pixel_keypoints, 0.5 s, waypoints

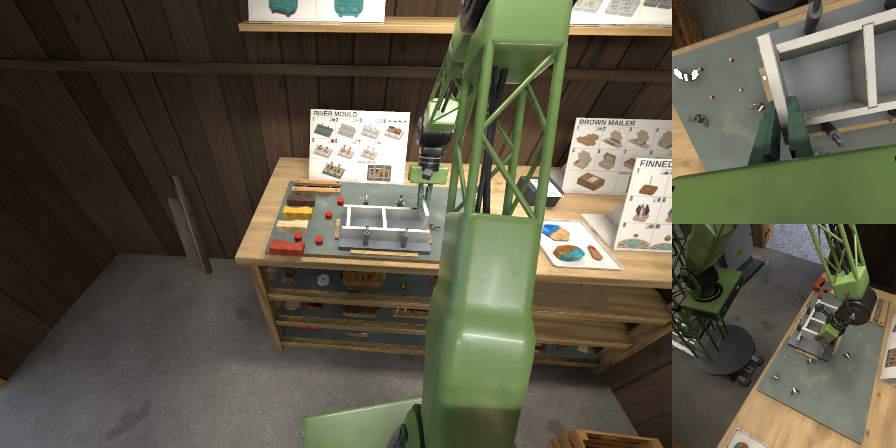R 285 -52 911, -3 93 37, -100 -5 5, 11. Base. Camera 1534, 0 -74 -67

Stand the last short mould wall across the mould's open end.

R589426508587480508581479507 B500500500
